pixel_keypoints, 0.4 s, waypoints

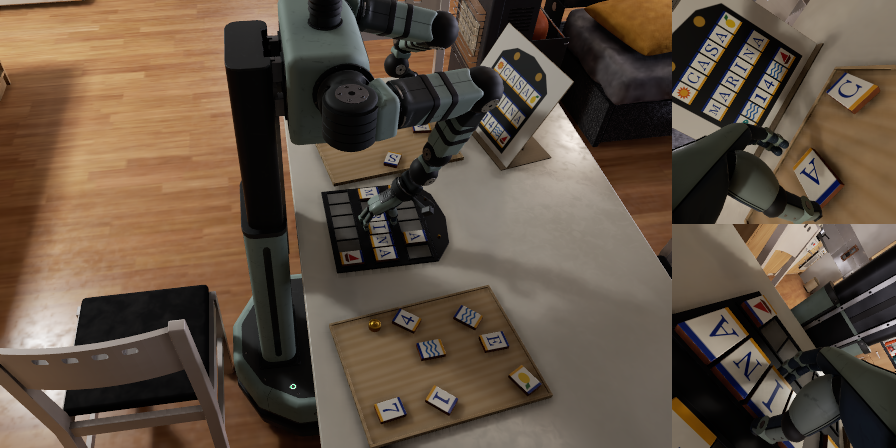R 111 5 1573, -4 65 76, -99 9 -12, 51, tips 13 7 105, 20 70 105, 5 71 105, -8 36 47. L 267 -327 1845, -1 68 73, -100 4 -6, 67, tips 12 0 105, 20 -79 106, 6 -79 105, -8 -33 55. Base. Camera 1170, 0 -69 -73

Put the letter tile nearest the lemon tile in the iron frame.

R544452502552499499531503501t501515499i499492500m500493499r500500500 L591289500t500500500i500500500m500500500r500500500 B500500500
